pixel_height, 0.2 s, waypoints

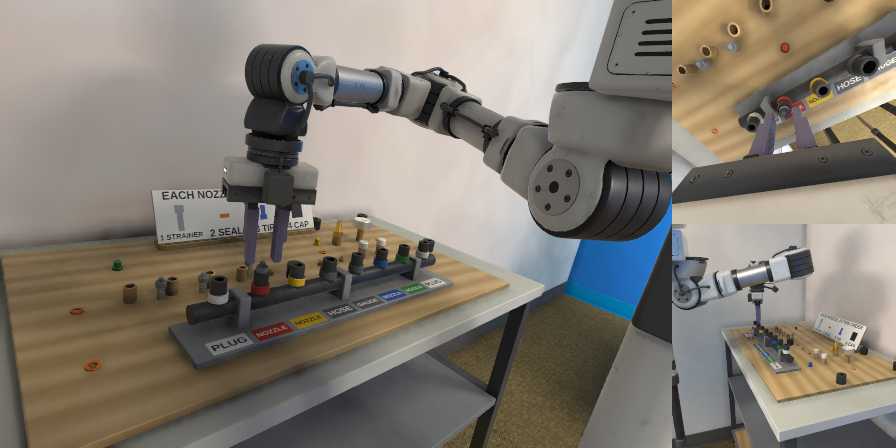R -69 194 493, 0 100 0, 91 0 41, 25. Base. Camera 312, 4 28 96, 99 -14 0

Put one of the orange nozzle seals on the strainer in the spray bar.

R237247129500500500500 B500500500
